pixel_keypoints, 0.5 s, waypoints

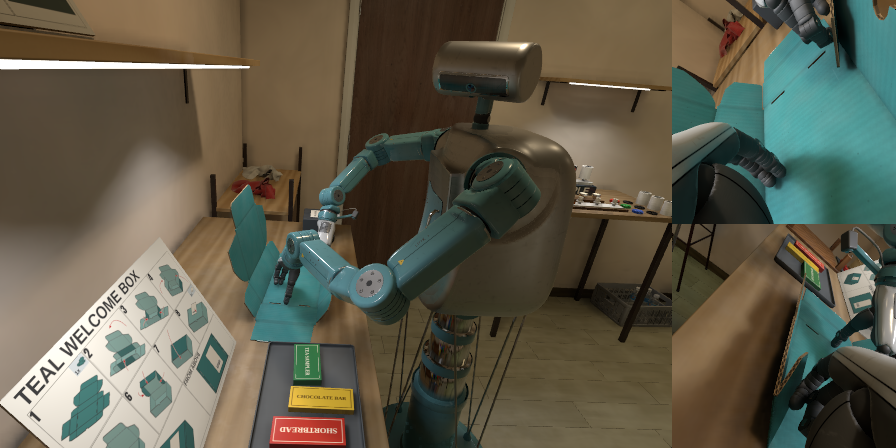R -38 128 1251, -7 92 37, -24 35 -91, 29, tips 16 16 107, 16 77 107, 6 44 74. L -151 188 1092, -26 91 32, 32 39 -86, 84, tips 14 4 124, 19 -95 125, 4 -95 125. Base. Camera 611, 7 -92 -38

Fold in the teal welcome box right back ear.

R481469512481517508477523515t500500500i500500501m500500500 L456550501451619505444592498t501498500i502500501m500501500 B500500500
